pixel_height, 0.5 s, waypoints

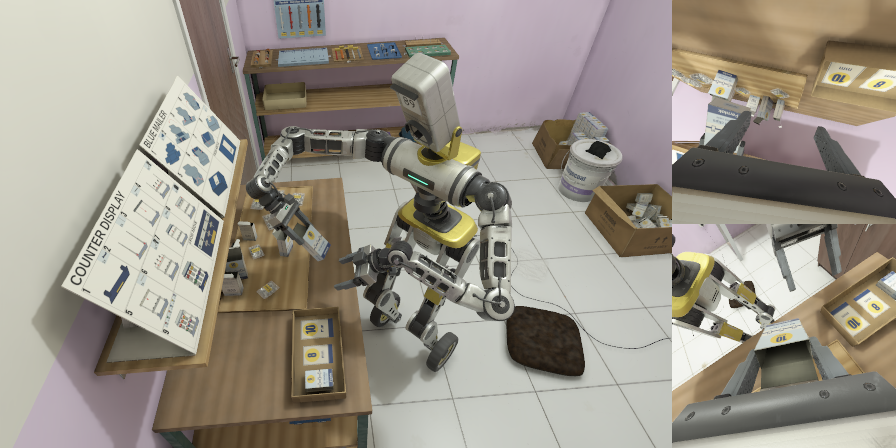R -138 887 887, 61 76 -21, -34 1 -94, 67. L -22 939 759, -80 57 16, -15 6 -99, 88. Base. Camera 1104, -3 69 72, 100 4 0

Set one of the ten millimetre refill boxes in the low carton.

R303232217500500500498 L323243186506520550500 B500500500
